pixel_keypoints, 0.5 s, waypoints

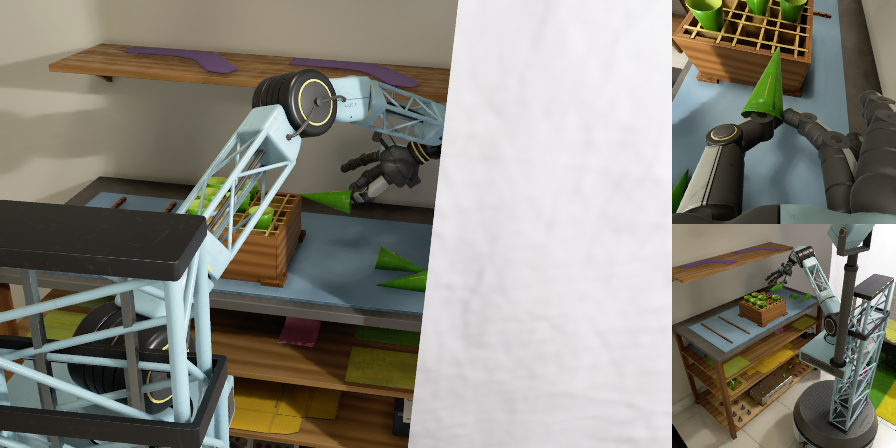R 39 -70 1614, -79 50 35, 7 -50 86, 0, tips 0 -12 175, 30 99 174, 0 7 178, -30 101 174. Base. Camera 781, 4 -90 -43

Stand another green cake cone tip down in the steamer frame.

R534397466489436465495440469t500511495i500495502m500481491r500494503 B500500500
